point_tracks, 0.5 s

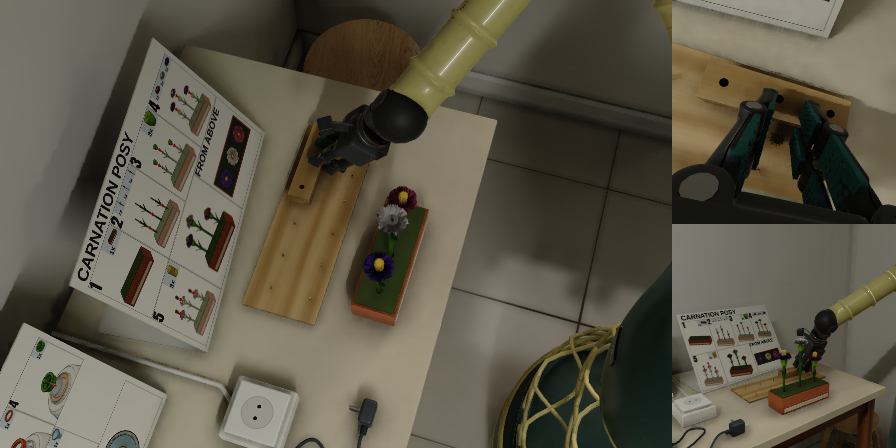R -14 -121 1503, -48 19 86, 29 -88 36, 25. Base. Camera 1382, -4 -40 -92
0: (361.7, 134.4, 1.400)
1: (323.2, 164.7, 1.495)
2: (330.8, 142.8, 1.511)
base: (0.000, 0.000, 0.000)

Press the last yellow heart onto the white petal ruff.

0: (362.1, 133.0, 1.395)
1: (325.2, 157.1, 1.494)
2: (328.6, 147.3, 1.501)
